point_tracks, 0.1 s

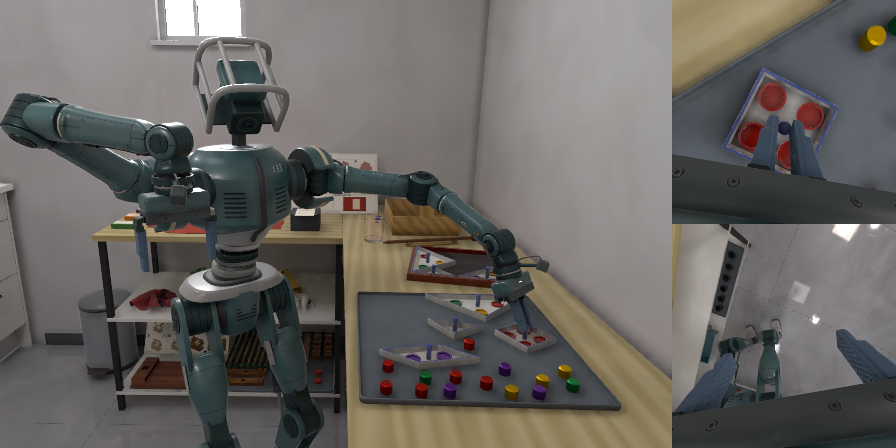R -284 61 874, -1 96 26, -81 15 -57, 110. L 459 245 1171, 28 96 -6, -73 18 -66, 13. Base. Camera 583, 1 -96 -26
0: (173.2, 191.7, 0.842)
1: (212.5, 250.4, 0.911)
2: (141.1, 263.8, 0.836)
10: (508.8, 276.4, 1.178)
11: (520.7, 326.2, 1.160)
12: (527.1, 322.0, 1.181)
base: (0.000, 0.000, 0.000)

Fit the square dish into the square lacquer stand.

10: (508.9, 274.3, 1.177)
11: (522.1, 323.2, 1.163)
12: (526.0, 320.7, 1.176)
